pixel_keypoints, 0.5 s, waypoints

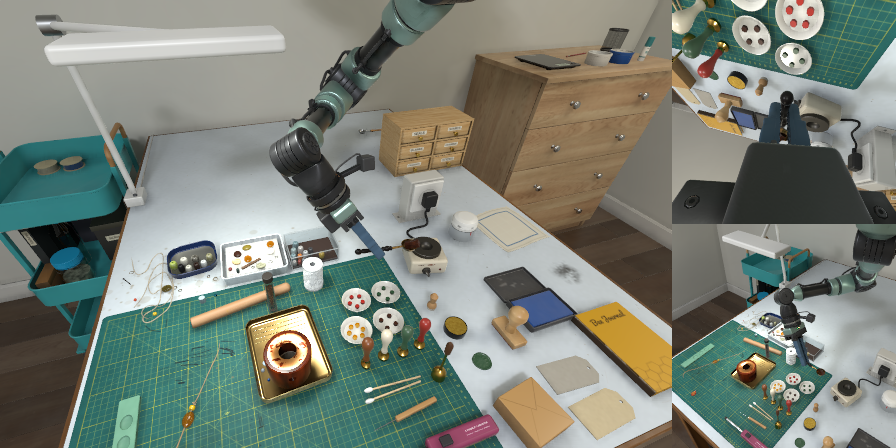R 76 49 622, 57 65 51, -28 -42 86, 7. Camera 554, 0 -78 -62

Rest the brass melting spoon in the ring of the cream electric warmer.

R538476515568526557560520541
